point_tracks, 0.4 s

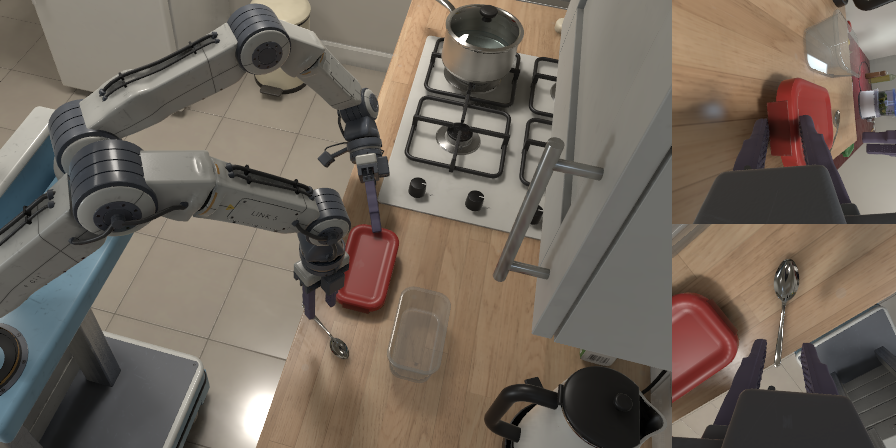R -27 139 1131, -4 61 79, -81 45 -38, 32. L 79 7 1288, 14 98 -14, -10 -13 -99, 28. Camera 1056, 4 -61 -79
0: (320.6, 265.1, 1.036)
1: (331.6, 297.3, 1.141)
2: (306.7, 312.3, 1.121)
10: (366.7, 166.4, 1.305)
11: (375.2, 224.8, 1.264)
12: (376.1, 227.9, 1.312)

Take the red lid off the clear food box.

0: (320.8, 265.8, 1.037)
1: (331.8, 297.9, 1.142)
2: (306.7, 313.0, 1.122)
10: (366.7, 167.5, 1.305)
11: (375.4, 227.0, 1.279)
12: (375.9, 228.1, 1.299)
